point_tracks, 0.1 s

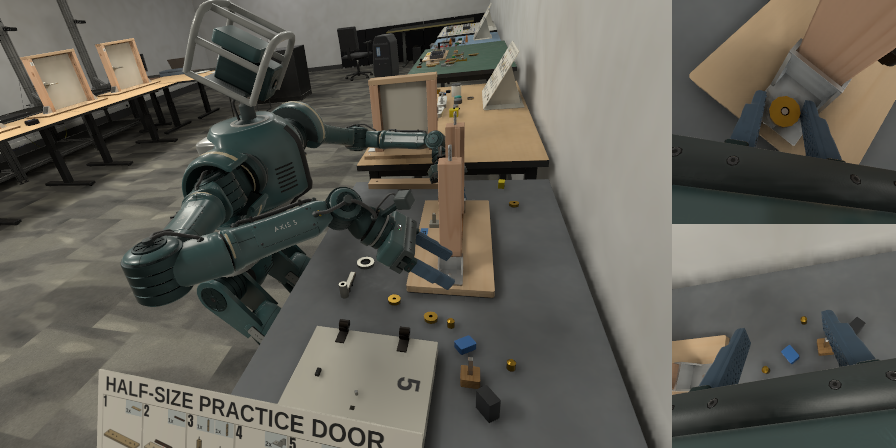R 191 75 701, 87 48 7, -20 49 -85, 75. L 384 -81 1277, 23 93 -27, -97 21 -11, 37. Base. Camera 1378, -14 -87 -48
0: (384.7, 232.8, 0.692)
1: (443.1, 251.0, 0.741)
2: (444.7, 282.5, 0.660)
10: (443.8, 164.1, 1.310)
11: (447.0, 199.5, 1.274)
12: (463.7, 195.9, 1.280)
base: (0.000, 0.000, 0.000)

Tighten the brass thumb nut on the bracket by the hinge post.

0: (384.8, 233.0, 0.692)
1: (443.1, 251.3, 0.741)
2: (444.7, 282.7, 0.660)
10: (436.3, 165.7, 1.304)
11: (448.6, 199.9, 1.266)
12: (461.7, 194.3, 1.288)
